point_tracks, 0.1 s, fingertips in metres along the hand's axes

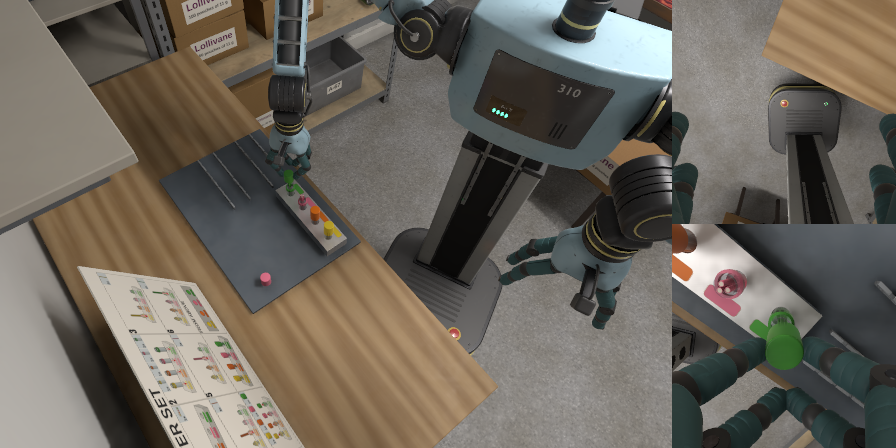R -104 -131 1086, -5 54 84, -98 -21 7, 16, tips 18 -16 131, 19 17 131, -19 7 130, -19 -4 131. L 309 91 658, -4 53 85, -88 -42 22, 112, tips 19 66 131, 19 -66 131, -19 -66 131, -19 66 131. Base. Camera 965, 4 -53 -85
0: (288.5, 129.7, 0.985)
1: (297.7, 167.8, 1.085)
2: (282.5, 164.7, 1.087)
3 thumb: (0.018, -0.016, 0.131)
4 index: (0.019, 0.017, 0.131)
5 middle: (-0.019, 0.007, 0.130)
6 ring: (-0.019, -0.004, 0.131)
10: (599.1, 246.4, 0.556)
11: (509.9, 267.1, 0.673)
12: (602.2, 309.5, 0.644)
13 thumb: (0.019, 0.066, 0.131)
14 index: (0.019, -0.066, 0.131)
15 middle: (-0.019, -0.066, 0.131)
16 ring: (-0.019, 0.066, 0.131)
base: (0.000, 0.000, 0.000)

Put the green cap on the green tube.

0: (288.9, 130.8, 0.987)
1: (294.9, 168.1, 1.087)
2: (286.0, 166.3, 1.089)
3 thumb: (0.018, -0.003, 0.126)
4 index: (0.019, -0.004, 0.122)
5 middle: (-0.019, -0.011, 0.121)
6 ring: (-0.019, 0.014, 0.120)
10: (599.1, 246.5, 0.556)
11: (509.8, 267.1, 0.673)
12: (602.1, 309.5, 0.644)
